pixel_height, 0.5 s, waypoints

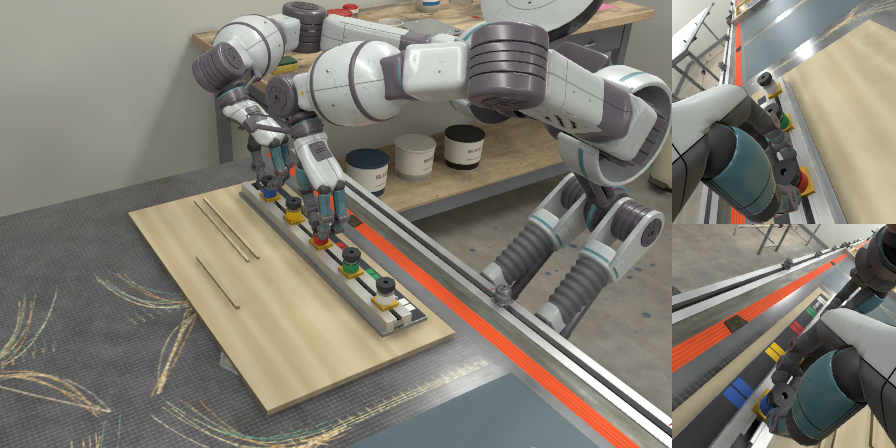R -137 715 1380, 2 100 -3, 71 -4 -70, 27, tips 22 33 153, 34 80 154, 9 80 155. L -22 717 1192, 2 100 -2, -57 3 82, 26, tips 20 -32 153, 34 -80 155, 9 -78 155. Base. Camera 806, 0 52 86, 100 -1 0

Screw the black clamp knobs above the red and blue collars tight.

R268176091500499500483t501518495i499493498m500493497 L320222090500498500482t502485497i499506498m499506498 B500500500
